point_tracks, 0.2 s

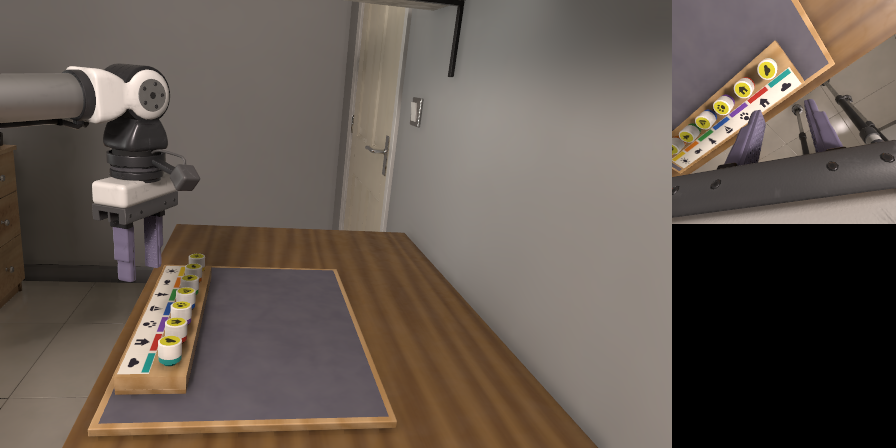R -262 54 679, -7 96 28, -28 25 -93, 45. Base. Camera 459, 9 -96 -28
0: (136.2, 175.4, 0.645)
1: (154.2, 256.0, 0.709)
2: (123.4, 271.9, 0.649)
base: (0.000, 0.000, 0.000)

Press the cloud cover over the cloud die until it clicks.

0: (134.7, 172.9, 0.643)
1: (152.6, 254.0, 0.707)
2: (121.5, 269.7, 0.647)
